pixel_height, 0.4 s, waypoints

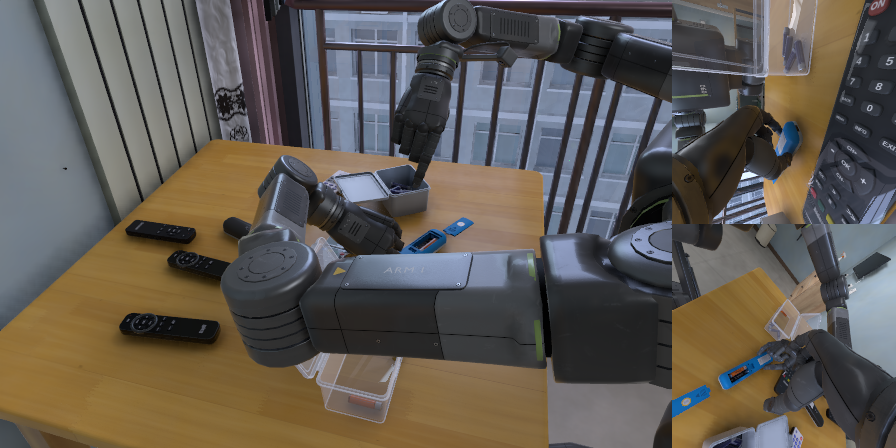R 117 410 735, -17 99 0, -25 -5 -97, 57, tips 15 -3 124, 15 96 125, 6 44 74, -10 40 66, -21 39 59. L 63 555 670, 48 76 44, -68 0 73, 13, tips 12 -33 122, 14 -78 123, 7 -45 63, -10 -43 56, -22 -42 51. Base. Camera 573, -3 58 82, 100 5 0

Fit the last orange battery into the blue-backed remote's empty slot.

R413239129501500494501t500500500i499500500m500500500r500500500l500501499 L391265011500501500487t509457474i511557472m500500500r500501500l500500500 B500500500
